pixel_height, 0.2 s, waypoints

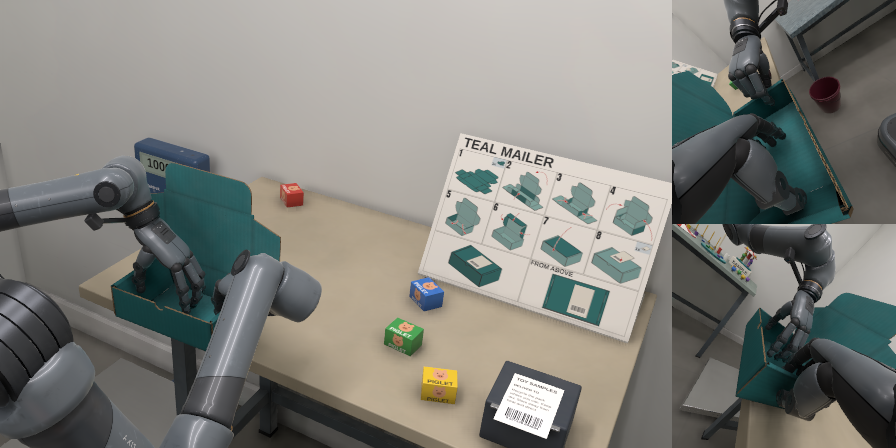R -147 759 1034, -18 93 31, -62 -35 70, 0, tips 14 40 121, 25 58 123, 6 45 63, -14 43 56. L -282 759 1108, -16 99 4, -94 -16 30, 81, tips 19 -7 124, 29 -104 124, 6 -105 124, -18 -105 121. Base. Camera 801, 2 48 88, 100 -5 0

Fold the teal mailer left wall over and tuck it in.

R232327026497500501500t504512496i499484493m500499499r500500500 L159292038500500500514t498514498i501500500m500500500r500500500
